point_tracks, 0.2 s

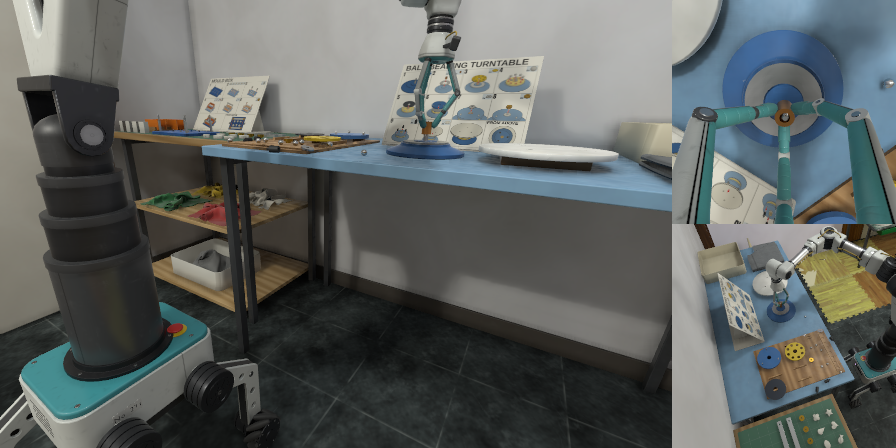R 236 -259 821, -4 95 32, -94 -14 30, 18, tips 0 -15 198, 13 8 199, -13 8 199. Base. Camera 879, 2 -94 -33
0: (433.3, 71.6, 0.783)
1: (434.1, 123.1, 0.816)
2: (419.2, 122.3, 0.827)
3: (0.000, -0.015, 0.198)
4: (0.013, 0.008, 0.199)
5: (-0.013, 0.008, 0.199)
base: (0.000, 0.000, 0.000)

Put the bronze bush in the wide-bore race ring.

0: (432.6, 75.0, 0.786)
1: (430.5, 126.0, 0.821)
2: (421.5, 125.5, 0.828)
3: (0.001, -0.005, 0.195)
4: (-0.004, -0.002, 0.192)
5: (0.003, 0.000, 0.193)
